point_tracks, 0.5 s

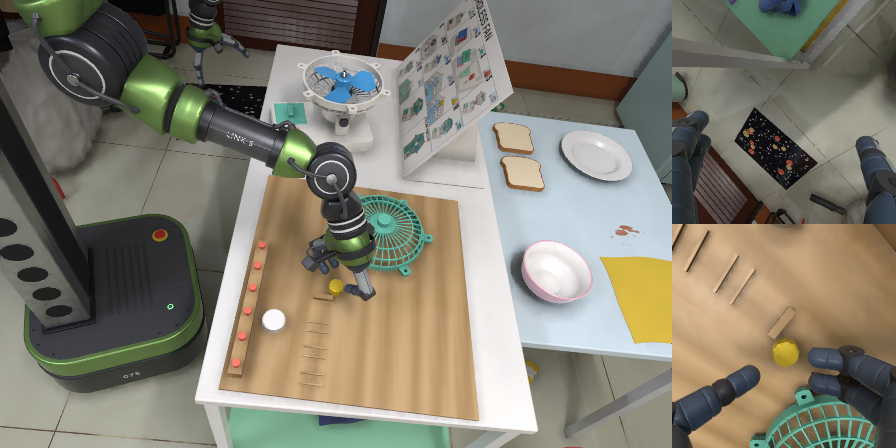R 5 100 859, -14 59 80, -62 -68 39, 37, tips 0 -28 130, 12 27 130, -12 27 131. L -320 -445 1353, 21 41 89, -80 59 -8, 126, tips 0 75 145, 12 -74 147, -12 -74 147. Base. Camera 1578, 11 -61 -79
0: (348.8, 241.8, 0.763)
1: (347.8, 290.8, 0.848)
2: (327.8, 267.7, 0.870)
3: (0.000, -0.028, 0.130)
4: (0.012, 0.027, 0.130)
5: (-0.012, 0.027, 0.131)
10: (202.0, 32.4, 1.247)
11: (199.9, 79.6, 1.347)
12: (242.6, 50.4, 1.359)
13: (0.000, 0.075, 0.145)
14: (0.012, -0.074, 0.147)
15: (-0.012, -0.074, 0.147)
base: (0.000, 0.000, 0.000)

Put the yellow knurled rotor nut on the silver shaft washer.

0: (346.9, 246.6, 0.775)
1: (346.6, 294.3, 0.860)
2: (326.8, 271.4, 0.882)
3: (0.000, -0.027, 0.130)
10: (202.0, 32.5, 1.247)
11: (199.9, 79.6, 1.347)
12: (242.6, 50.4, 1.360)
